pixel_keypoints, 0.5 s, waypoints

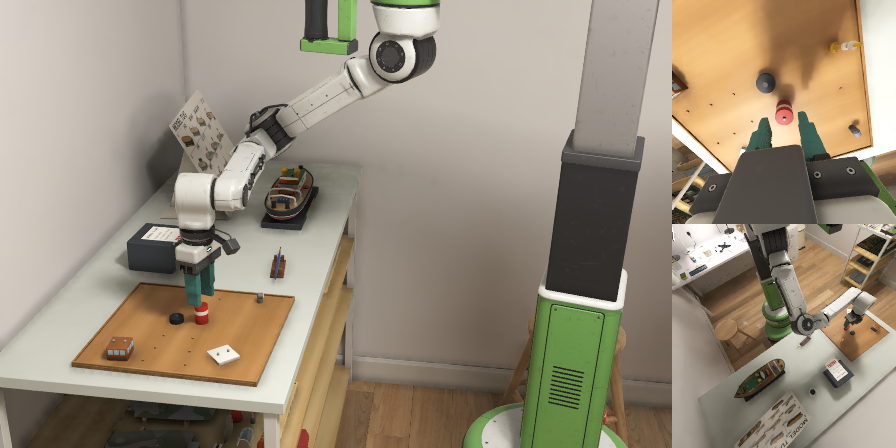R -277 145 1656, -2 92 39, 38 -35 85, 39. Base. Camera 1692, 2 -92 -39

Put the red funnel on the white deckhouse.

R362548509358635511372619507 B500500500
